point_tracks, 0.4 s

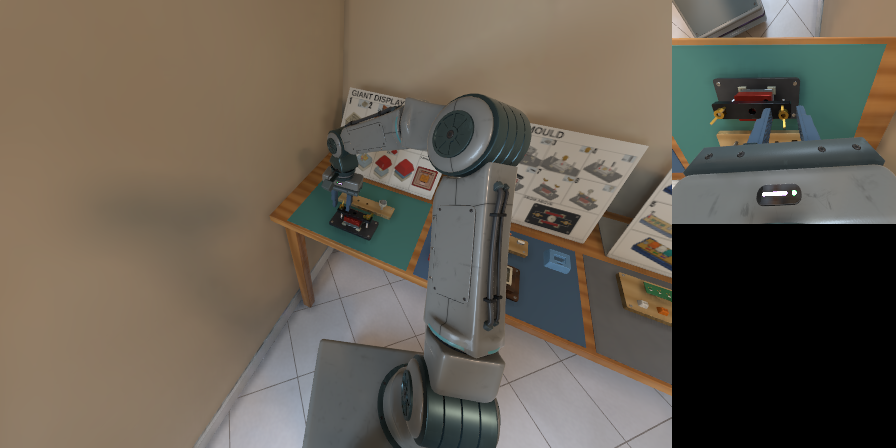R 19 -62 793, -1 65 76, -92 -30 25, 35. Base. Camera 635, 0 -65 -76
0: (342.0, 173.5, 0.703)
1: (348.8, 206.1, 0.786)
2: (333.0, 201.3, 0.800)
base: (0.000, 0.000, 0.000)

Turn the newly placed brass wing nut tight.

0: (339.2, 174.3, 0.701)
1: (346.4, 206.8, 0.785)
2: (330.5, 202.1, 0.798)
